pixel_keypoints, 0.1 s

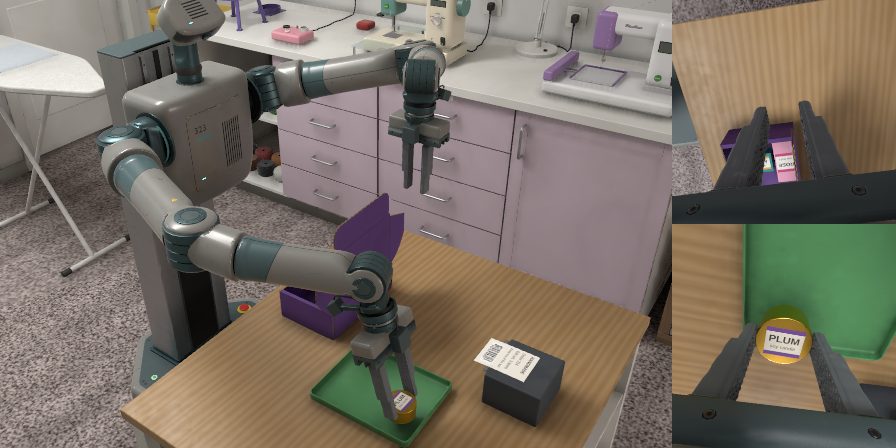R 117 320 1238, 24 89 38, 60 -44 67, 57. L 184 -90 1565, 3 84 54, 81 30 -51, 32. Base. Camera 993, -3 -84 -53

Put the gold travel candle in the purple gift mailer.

R536640488540741491561708486 L581369500589445500569435500 B500500500
